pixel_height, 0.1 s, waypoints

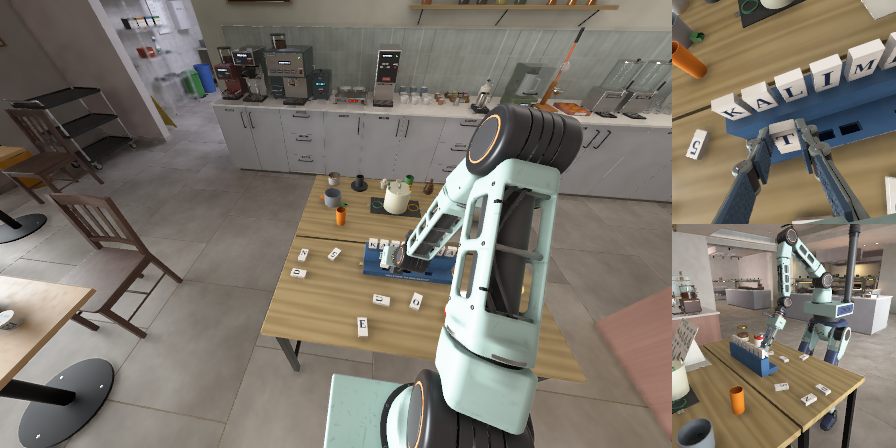R 202 704 518, 1 80 60, 98 11 -16, 31. Base. Camera 822, 0 71 70, 100 0 0

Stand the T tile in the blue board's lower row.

R390257113505501500490 B500500500
